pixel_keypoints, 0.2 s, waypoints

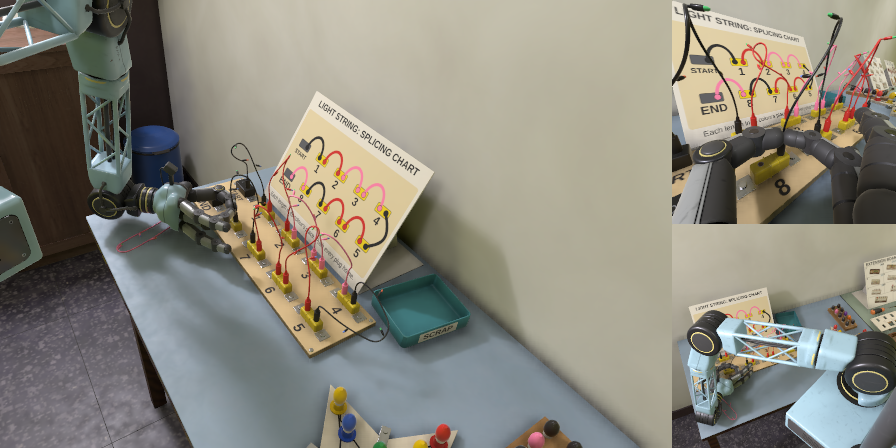R -234 -31 1124, 99 12 2, -6 61 -79, 0, tips 0 -12 160, 30 99 174, 0 8 162, -30 99 174. Base. Camera 751, 9 -79 -61

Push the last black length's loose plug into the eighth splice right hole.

R344469499397474499395482499t500520485i500497502m500471477r500497502 B500500500
